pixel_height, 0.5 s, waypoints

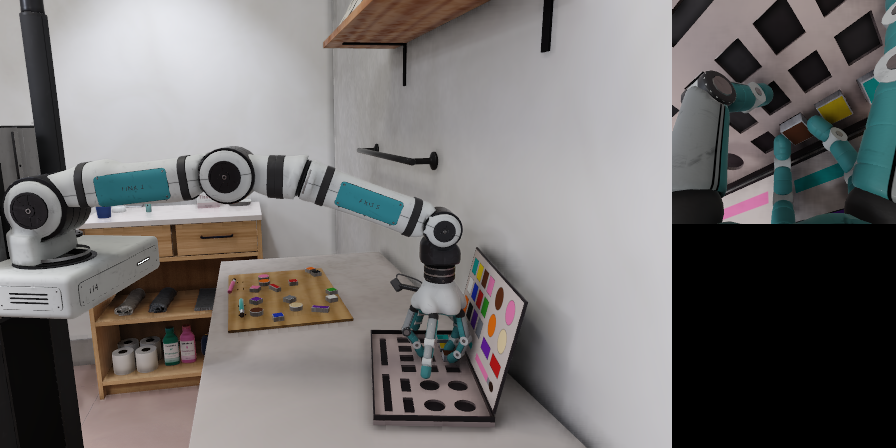R 194 447 910, 0 100 0, 100 0 -7, 46, tips 0 -29 145, 104 -33 137, 19 24 146, -20 25 146, -104 -33 137. Base. Camera 474, 0 20 98, 100 2 0

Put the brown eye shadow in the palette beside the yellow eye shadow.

R436351025500500500501t500498501i504498497m499502500r502501500l496498496 B500500500
